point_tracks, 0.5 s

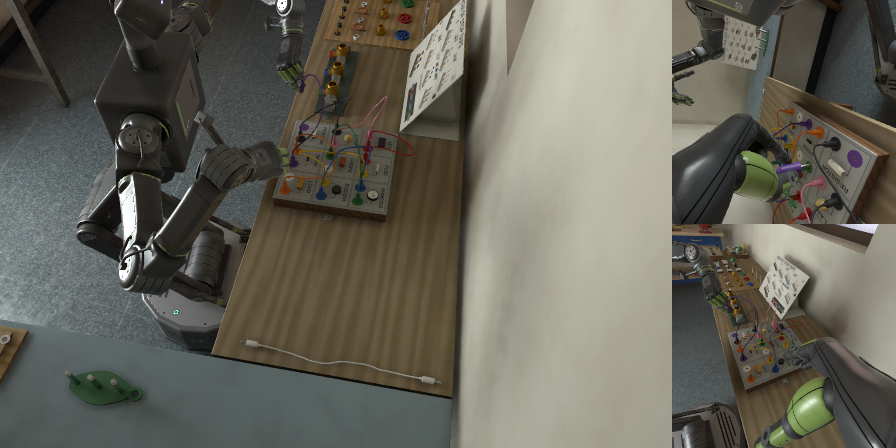R -178 -126 1158, -31 18 94, 81 -47 35, 96, tips 15 -12 123, 21 106 124, 4 106 125, -13 107 122, -28 104 102. L -106 -411 1590, 45 73 52, 51 -69 51, 1, tips 17 -35 125, 16 -57 126, 7 -45 64, -10 -43 56, -22 -42 51. Base. Camera 1247, 2 -59 -81
0: (262.8, 147.5, 1.046)
1: (229.1, 176.4, 1.137)
2: (275.5, 153.3, 1.178)
3: (0.015, -0.012, 0.123)
4: (0.021, 0.106, 0.124)
5: (0.004, 0.106, 0.125)
6: (-0.013, 0.107, 0.122)
7: (-0.028, 0.104, 0.102)
10: (278.7, 48.2, 1.528)
11: (301.0, 82.4, 1.596)
12: (297.1, 86.4, 1.585)
13: (0.017, -0.035, 0.125)
14: (0.016, -0.057, 0.126)
15: (0.007, -0.045, 0.064)
16: (-0.010, -0.043, 0.056)
17: (-0.022, -0.042, 0.051)
base: (0.000, 0.000, 0.000)

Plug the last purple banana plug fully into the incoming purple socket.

0: (262.6, 147.2, 1.046)
1: (228.9, 176.2, 1.137)
2: (275.4, 153.1, 1.179)
10: (274.8, 72.6, 1.592)
11: (301.8, 102.6, 1.643)
12: (298.4, 106.4, 1.632)
13: (0.018, -0.047, 0.120)
14: (0.019, -0.044, 0.121)
15: (0.007, -0.045, 0.063)
16: (-0.010, -0.043, 0.057)
